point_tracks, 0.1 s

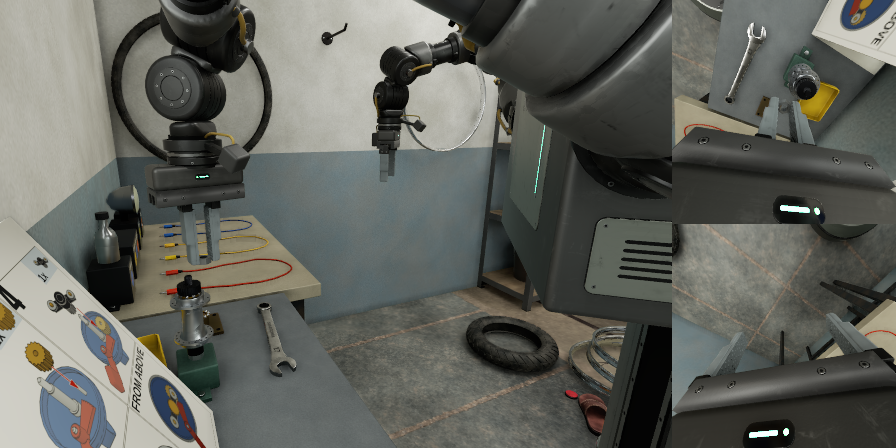R 144 -139 1044, -1 97 26, -29 25 -92, 110. L -181 39 507, 0 97 26, -79 16 -60, 16. Camera 1146, 1 -97 -26
0: (388.4, 129.2, 1.013)
1: (390.2, 170.6, 1.104)
2: (382.5, 176.5, 0.984)
10: (194.1, 163.0, 0.476)
11: (188.7, 254.6, 0.496)
12: (215.5, 249.2, 0.518)

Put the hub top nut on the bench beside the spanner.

0: (388.4, 129.4, 1.013)
1: (390.2, 170.8, 1.104)
2: (382.5, 176.6, 0.984)
10: (207.5, 177.8, 0.506)
11: (202.4, 261.7, 0.534)
12: (226.6, 260.0, 0.541)
